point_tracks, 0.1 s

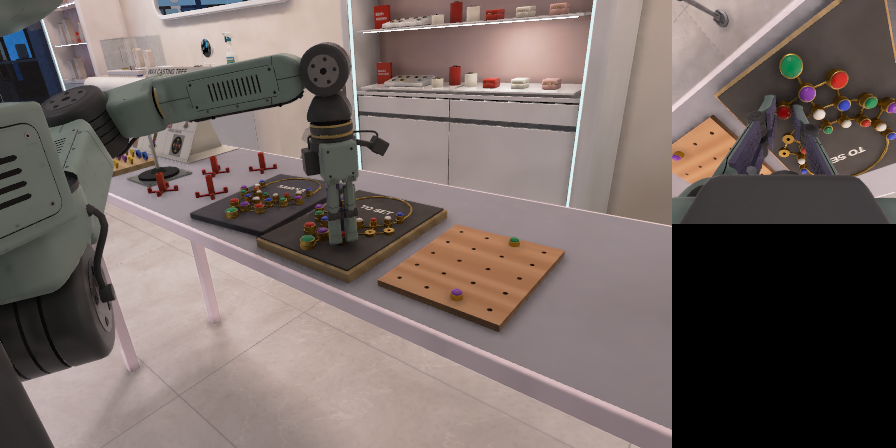R 8 7 724, 9 91 40, -24 -37 90, 20. Base. Camera 346, -9 -91 -40
0: (333.0, 155.0, 0.676)
1: (342.8, 231.9, 0.706)
2: (336.7, 222.4, 0.742)
base: (0.000, 0.000, 0.000)

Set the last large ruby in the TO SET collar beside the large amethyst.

0: (332.9, 154.5, 0.675)
1: (343.7, 233.1, 0.700)
2: (335.7, 220.5, 0.747)
